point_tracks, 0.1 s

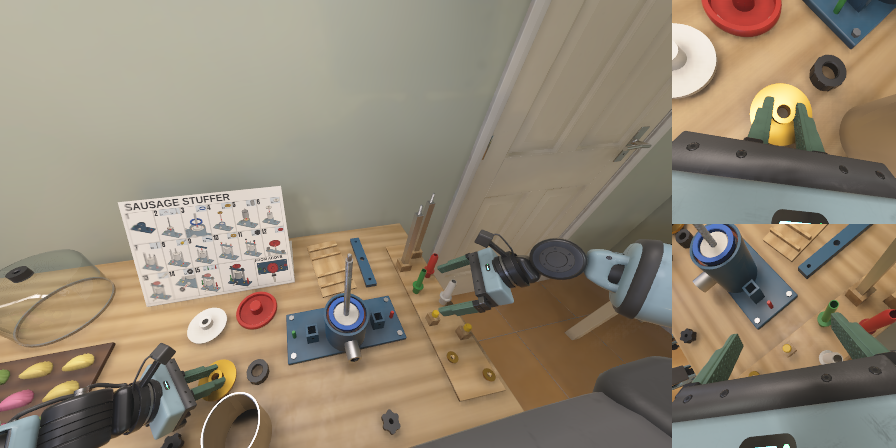R 255 150 525, -63 44 64, 31 -62 73, 110. L -265 334 489, 45 25 86, 74 44 -51, 26. Base. Head -12 40. Camera 1359, 0 -77 -64
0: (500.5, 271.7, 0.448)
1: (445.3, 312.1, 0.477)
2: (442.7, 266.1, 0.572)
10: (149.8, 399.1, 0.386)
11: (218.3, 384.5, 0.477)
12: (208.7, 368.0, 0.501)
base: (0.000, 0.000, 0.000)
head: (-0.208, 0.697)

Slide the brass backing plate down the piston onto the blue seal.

0: (500.7, 271.8, 0.448)
1: (445.5, 312.2, 0.477)
2: (442.8, 266.1, 0.572)
10: (140.2, 391.9, 0.367)
11: (212.7, 376.9, 0.460)
12: (204.3, 362.3, 0.480)
head: (-0.210, 0.696)
